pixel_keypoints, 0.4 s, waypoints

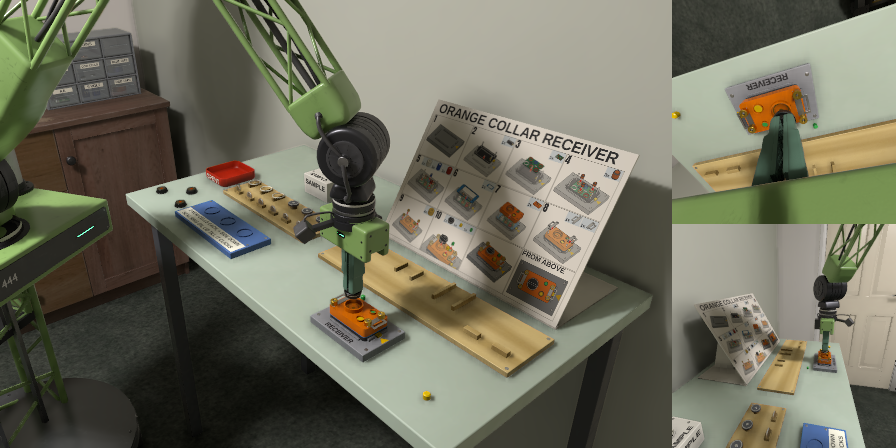R 27 110 934, 0 89 46, -61 -36 70, 3. Camera 1410, -1 -89 -46

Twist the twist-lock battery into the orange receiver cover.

R518509499521612501514605497
